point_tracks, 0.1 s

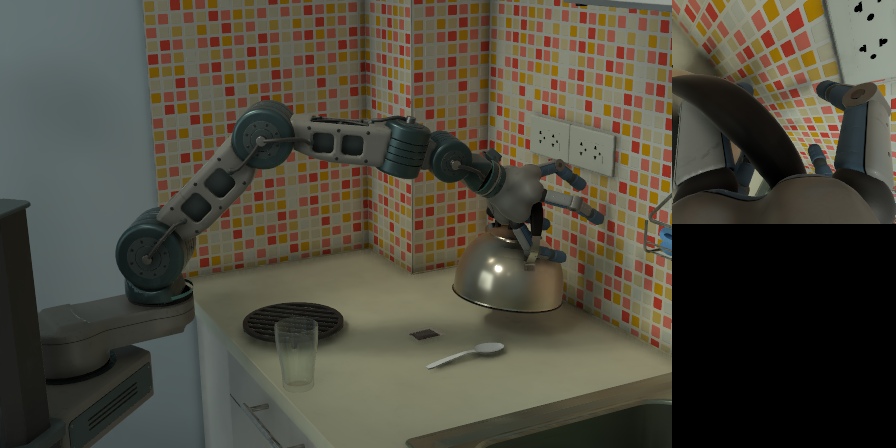R 390 -7 1710, 83 38 41, 46 -7 -88, 112, tips 0 -64 158, 68 0 158, 0 67 158, -63 0 159. Camera 1589, -3 -96 -28
0: (511.8, 190.8, 1.662)
1: (540.5, 221.9, 1.769)
2: (592.7, 216.0, 1.652)
3: (0.000, -0.064, 0.158)
4: (0.068, 0.000, 0.158)
5: (0.000, 0.067, 0.158)
6: (-0.063, 0.000, 0.159)

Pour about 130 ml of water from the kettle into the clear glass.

0: (509.1, 190.9, 1.636)
1: (532.8, 223.2, 1.754)
2: (595.4, 218.2, 1.618)
3: (0.000, -0.087, 0.150)
6: (-0.099, 0.000, 0.145)
